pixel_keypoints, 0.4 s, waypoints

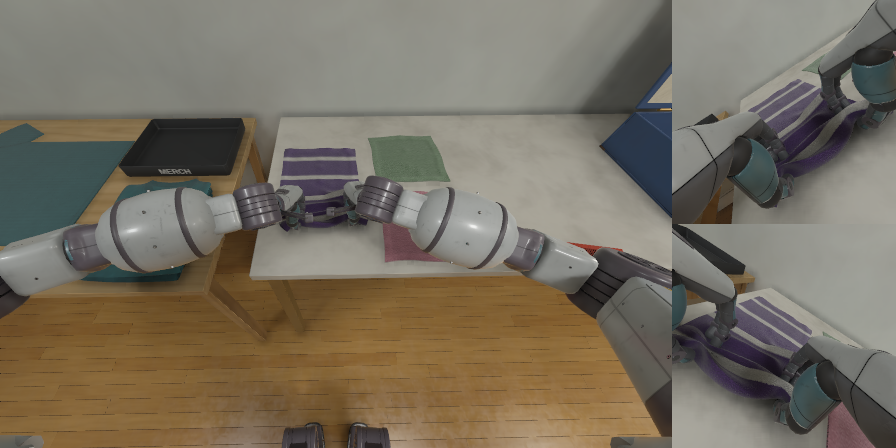R 46 -26 758, -6 54 84, -7 -84 54, 30, tips 23 39 150, 30 86 153, 6 92 153. L -116 -13 746, 6 54 84, -6 84 -53, 30, tips 24 -42 150, 29 -87 154, 6 -97 153. Base. Head 0 54. Camera 623, 0 -58 -81

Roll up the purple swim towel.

R519450496515501492513475501t498486503i500506501m500500501 L452456496460507493462482500t498515503i500496501m500505501 B500500500 E500501
